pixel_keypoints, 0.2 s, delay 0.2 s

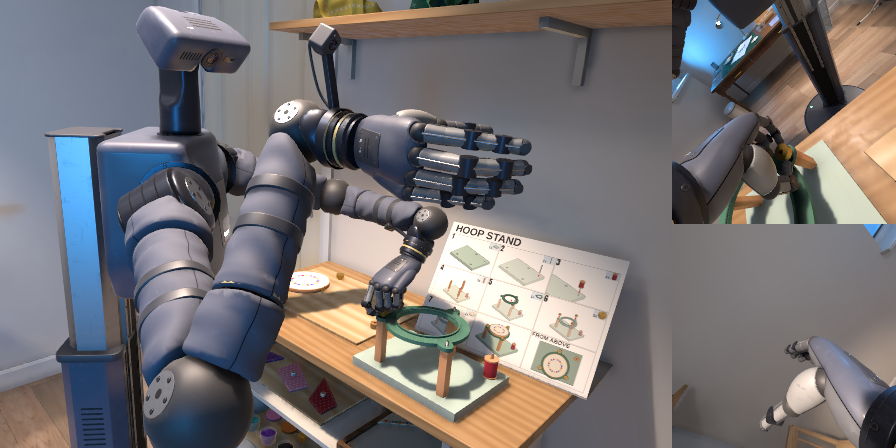R 151 -77 477, 100 5 -2, -3 33 -94, 96, tips 15 -12 123, 21 106 124, 4 106 125, -13 107 122, -28 104 102. L 103 196 1087, -4 96 28, 79 -14 60, 16, tips 18 -25 107, 18 -67 108, 7 -45 63, -10 -43 56, -22 -42 51. Base. Camera 600, 4 -96 -26

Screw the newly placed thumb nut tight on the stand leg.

R531368501 L550555502546626510547640493t499502501i499496499m500502511r500502508l501502507 B500500500
